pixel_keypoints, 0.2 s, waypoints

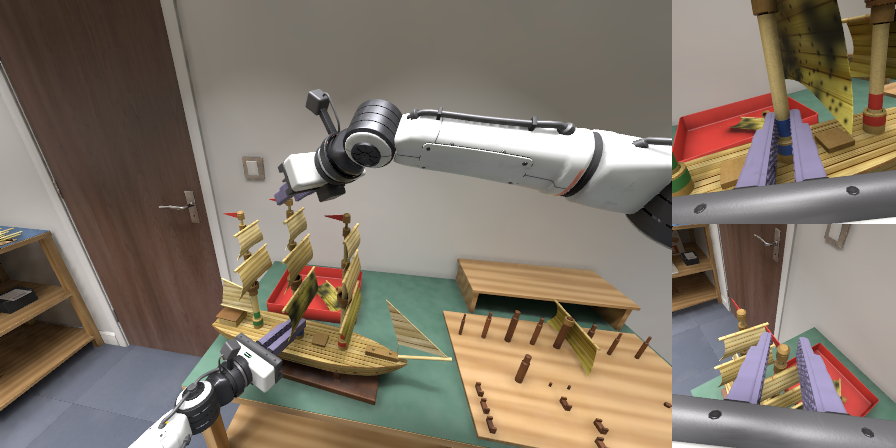R -95 -57 515, -54 19 82, 78 -25 57, 30. L -98 252 648, 55 -26 79, 83 22 -51, 14. Base. Camera 624, 0 -92 -40

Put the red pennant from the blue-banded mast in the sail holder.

R482426501448458517457456484 L424692500464648506458644494 B500500500
